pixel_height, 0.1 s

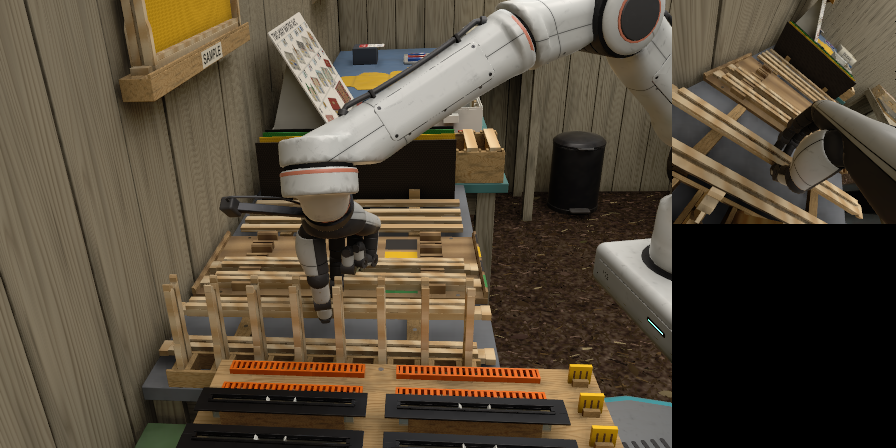R -39 489 785, 0 100 -1, 11 1 99, 22, tips 22 40 176, 33 84 178, 9 83 177, -14 58 84, -30 58 76. Base. Camera 537, -2 42 91, 100 5 0

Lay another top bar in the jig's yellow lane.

R329278057500500500485t502517495i499492497m499492496r500501497l500501498 B500500500
